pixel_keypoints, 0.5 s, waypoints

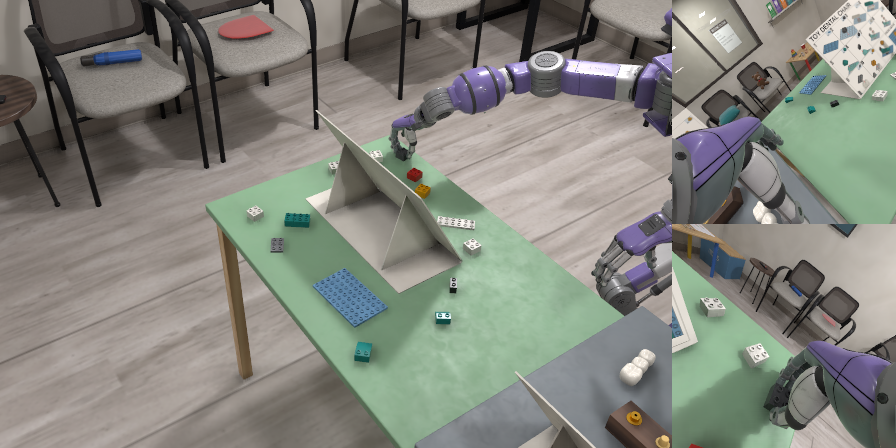R 193 -211 2048, 1 76 65, -66 -48 58, 29, tips 15 23 125, 24 66 126, 6 67 126, -10 40 67. L 570 88 1400, 1 76 65, 97 -15 17, 96, tips 15 12 123, 21 -106 124, 4 -106 125, -12 -107 122. Base. Camera 1913, -1 -76 -65

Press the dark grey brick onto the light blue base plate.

R570328488572386492563379486t504536487i497481493m499483493r500500495 L802496500
